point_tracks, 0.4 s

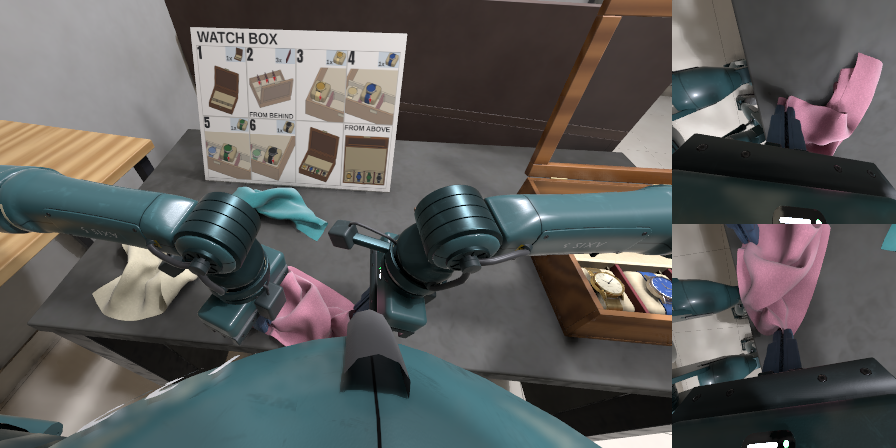R 38 127 410, -33 59 73, 9 -75 65, 2. L -110 146 426, 0 66 75, 42 -68 60, 2. Base. Head 6 49. Camera 429, 0 -66 -75
0: (404.2, 271.9, 0.322)
1: (361.4, 318.0, 0.403)
2: (361.9, 303.5, 0.418)
10: (242.1, 279.4, 0.336)
11: (266.0, 313.7, 0.432)
12: (257.5, 326.8, 0.419)
base: (0.000, 0.000, 0.000)
head: (0.100, 0.851)

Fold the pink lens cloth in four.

0: (404.2, 266.2, 0.318)
1: (360.9, 313.3, 0.399)
2: (361.3, 300.1, 0.412)
10: (230.4, 269.5, 0.330)
11: (260.3, 306.6, 0.426)
12: (251.7, 319.6, 0.413)
head: (0.101, 0.851)
